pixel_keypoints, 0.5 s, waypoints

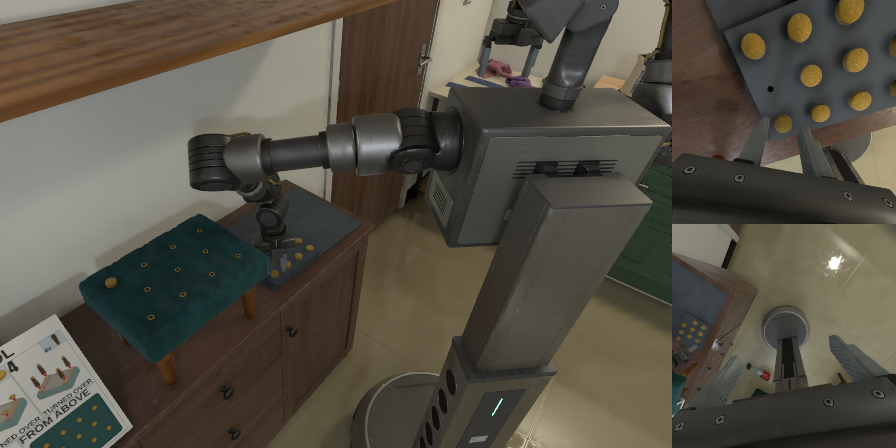R 425 -385 1115, -6 77 64, 99 -4 14, 110. L -176 126 1270, -6 77 64, 95 -16 28, 37. Base. Camera 970, 6 -77 -64

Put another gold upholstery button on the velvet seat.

R681197500 L437523507 B500500500
